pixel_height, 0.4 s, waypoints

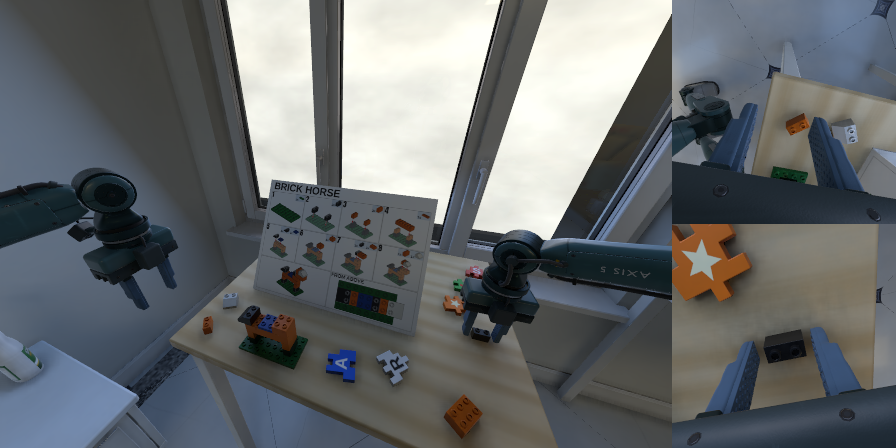R 309 429 311, 1 100 0, 95 -1 -30, 46. L -351 325 322, 0 100 -1, 33 1 94, 46. Base. Camera 448, 0 48 88, 100 0 0

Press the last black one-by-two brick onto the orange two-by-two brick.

R480332016500498500500 L155292122 B500500500
